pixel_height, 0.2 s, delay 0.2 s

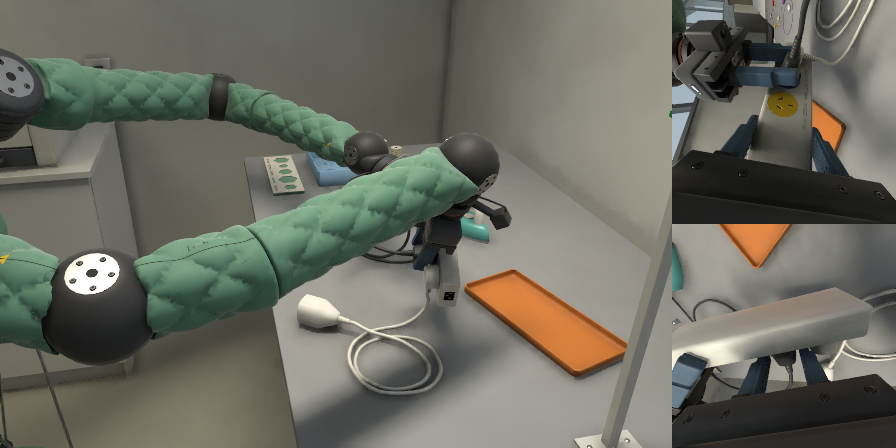R 138 484 845, -21 90 40, -3 40 -92, 39. L 178 461 922, 58 30 -76, 3 92 39, 68. Camera 610, 0 46 89, 100 0 0

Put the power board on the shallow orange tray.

R421239154499501501500 L437217149499500500490
